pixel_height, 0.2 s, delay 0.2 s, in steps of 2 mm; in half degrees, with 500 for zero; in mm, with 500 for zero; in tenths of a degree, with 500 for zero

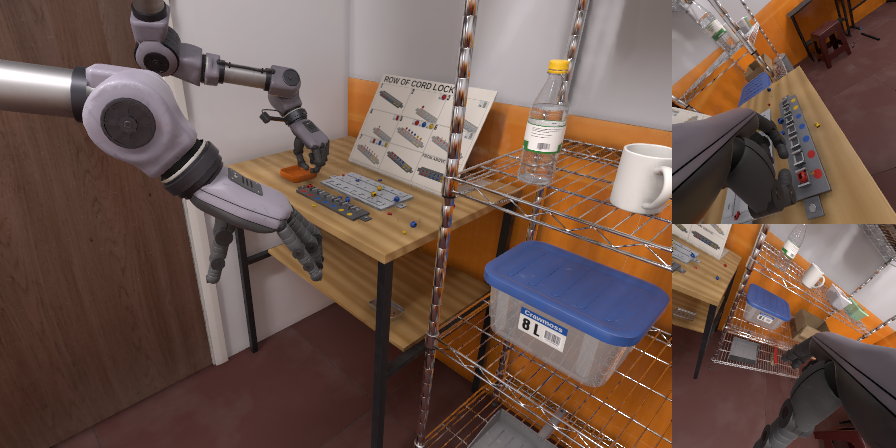R -92 286 447, 0 100 0, 97 0 25, 96, tips 15 -12 123, 26 105 124, 5 106 125, -16 106 122, -40 102 103. L -74 412 1123, 0 100 0, -78 0 63, 4, tips 15 -33 109, 22 -60 110, 5 -43 74, -11 -40 66, -27 -38 59. Base. Camera 1273, 0 45 89, 100 1 0

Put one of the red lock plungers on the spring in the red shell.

R262266493t500500500i500500500r500500500 L309168435500500500501t500500500i500500500m500500500r500500500l500500500 B500500500
